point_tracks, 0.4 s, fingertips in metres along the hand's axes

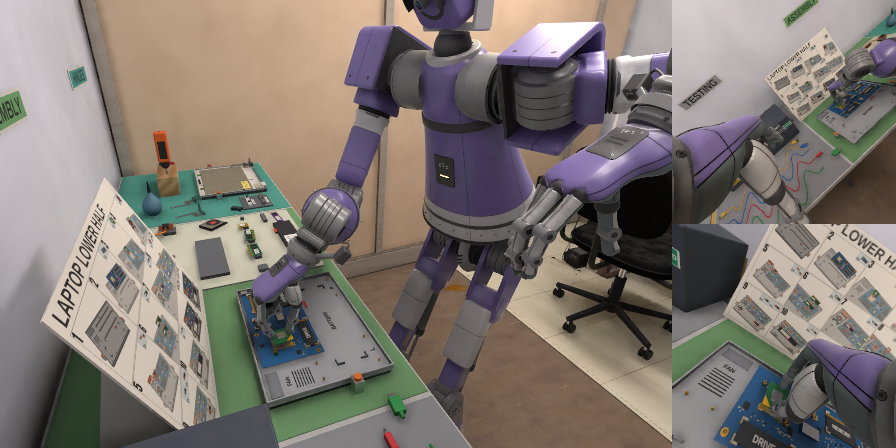R -104 191 730, 3 93 38, -93 16 -33, 10, tips 15 29 124, 16 61 126, 7 45 63, -10 43 56. L 245 29 433, 1 90 43, 98 -9 17, 96, tips 15 12 123, 21 -106 124, 4 -106 125, -13 -107 122. Base. Camera 528, -1 -90 -43
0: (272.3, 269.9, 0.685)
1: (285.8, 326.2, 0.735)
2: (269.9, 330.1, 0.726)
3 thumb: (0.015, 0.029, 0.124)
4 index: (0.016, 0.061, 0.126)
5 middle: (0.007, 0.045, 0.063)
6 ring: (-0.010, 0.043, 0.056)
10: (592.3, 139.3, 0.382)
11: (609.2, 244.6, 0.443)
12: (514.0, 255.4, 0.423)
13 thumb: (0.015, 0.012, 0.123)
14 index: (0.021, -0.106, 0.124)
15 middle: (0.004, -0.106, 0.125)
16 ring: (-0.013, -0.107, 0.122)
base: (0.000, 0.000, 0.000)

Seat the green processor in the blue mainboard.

0: (272.8, 271.3, 0.688)
1: (283.5, 328.2, 0.736)
2: (272.7, 330.7, 0.729)
3 thumb: (0.016, 0.042, 0.120)
4 index: (0.018, 0.049, 0.121)
10: (592.2, 139.2, 0.382)
11: (609.1, 244.5, 0.443)
12: (513.9, 255.4, 0.423)
